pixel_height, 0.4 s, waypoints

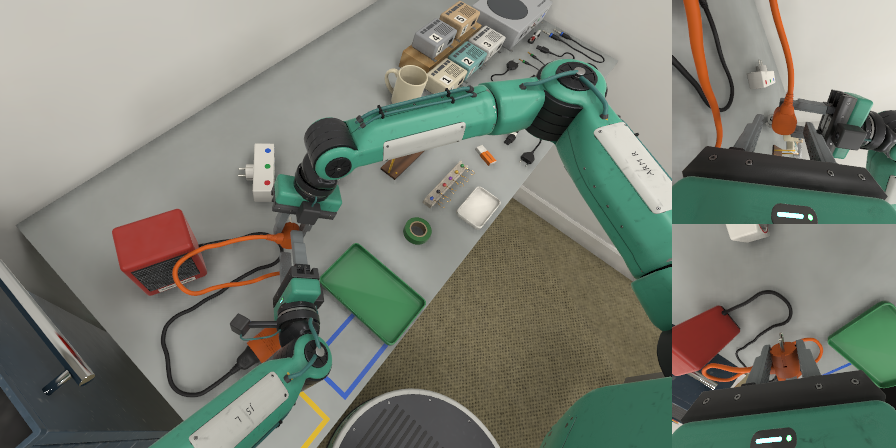R -23 641 331, -29 94 -20, 95 31 8, 36. L -18 635 292, -13 16 98, 29 -94 19, 60. Camera 764, 9 87 48, 99 -10 0

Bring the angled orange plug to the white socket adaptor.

R289230123500500500491 L289242126500500499500
